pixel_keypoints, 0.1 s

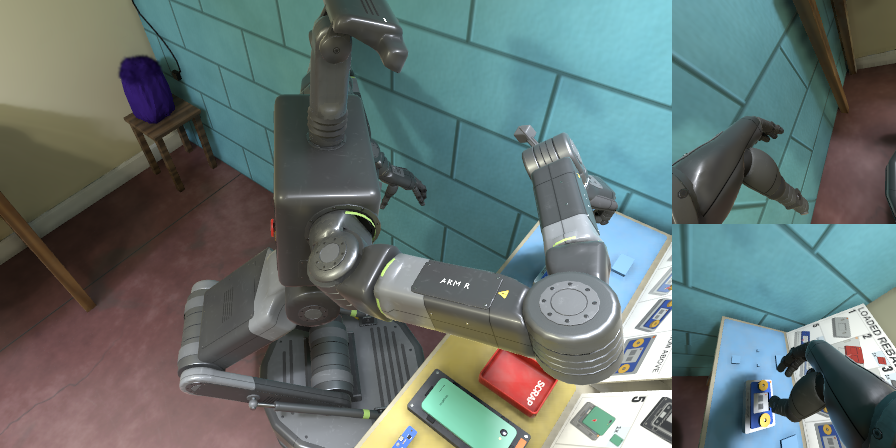R 443 -7 927, 9 65 75, 95 -28 13, 37, tips 15 21 124, 24 72 125, 6 73 125, -10 40 66, -21 39 59. L 196 -61 1465, 9 66 75, -99 12 1, 96, tips 15 12 123, 21 -106 124, 4 -106 125, -13 -107 122, -28 -104 102. Base. Camera 1688, -9 -65 -75

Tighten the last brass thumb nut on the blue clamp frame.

R739414484709492485734480485t500500500i500500500m500500500r500500499l501500499 L566424500 B500500500
